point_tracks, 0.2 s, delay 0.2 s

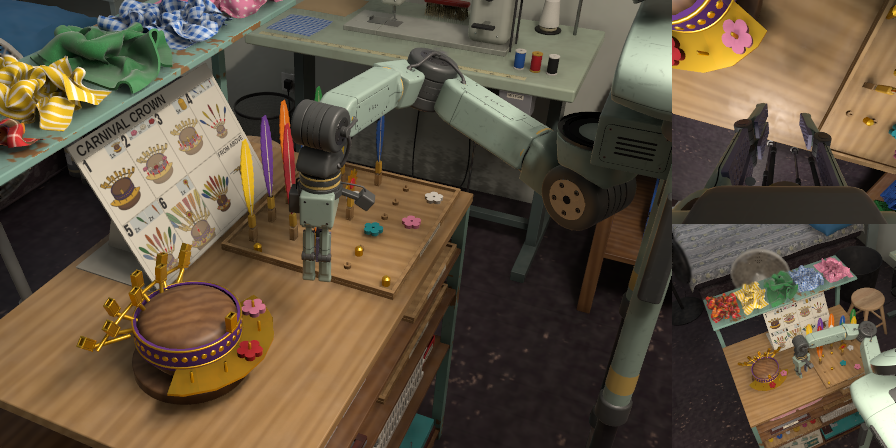R -28 61 1257, -2 83 55, 12 -54 83, 41. Base. Camera 874, 1 -83 -56
0: (318.9, 198.0, 1.191)
1: (315.5, 271.3, 1.231)
2: (320.7, 249.7, 1.282)
base: (0.000, 0.000, 0.000)

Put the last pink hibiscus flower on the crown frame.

0: (351.6, 182.6, 1.277)
1: (345.2, 251.1, 1.319)
2: (354.5, 232.0, 1.368)
